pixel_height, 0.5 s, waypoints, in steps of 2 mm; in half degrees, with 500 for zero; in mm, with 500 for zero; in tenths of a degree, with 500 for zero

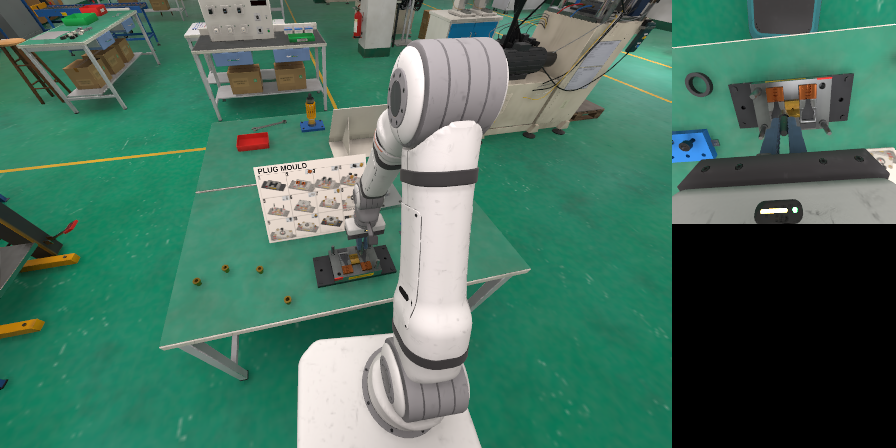R 85 652 462, 1 100 0, -98 1 -21, 11. Base. Camera 1601, 0 76 65, 100 0 0

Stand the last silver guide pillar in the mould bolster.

R339261459500500501489 B500500500
